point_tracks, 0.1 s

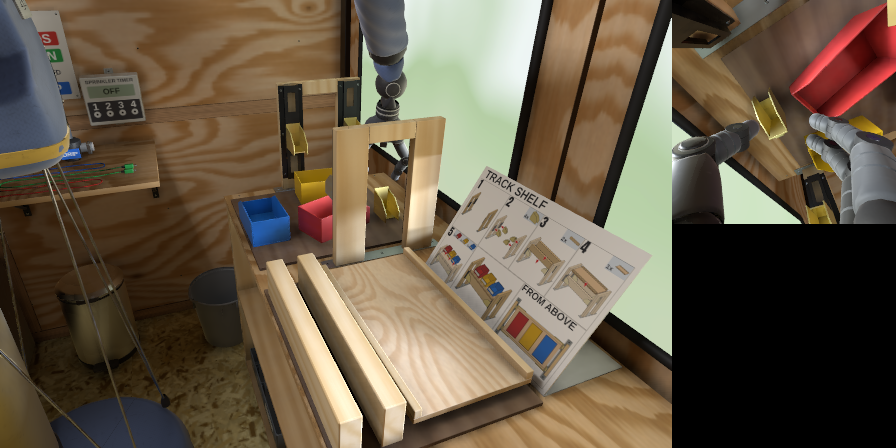R 124 -149 1304, -4 74 67, -98 -16 11, 64, tips 0 -44 177, 15 43 178, -15 42 178. Base. Camera 661, 0 -88 -48
0: (383.5, 133.4, 1.224)
1: (393.5, 172.6, 1.299)
2: (364.0, 168.3, 1.309)
3: (0.000, -0.044, 0.177)
4: (0.015, 0.043, 0.178)
5: (-0.015, 0.042, 0.178)
base: (0.000, 0.000, 0.000)

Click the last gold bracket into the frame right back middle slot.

0: (391.7, 138.6, 1.250)
1: (397.2, 175.4, 1.335)
2: (368.4, 173.3, 1.324)
3: (0.000, -0.045, 0.177)
5: (-0.015, 0.043, 0.178)
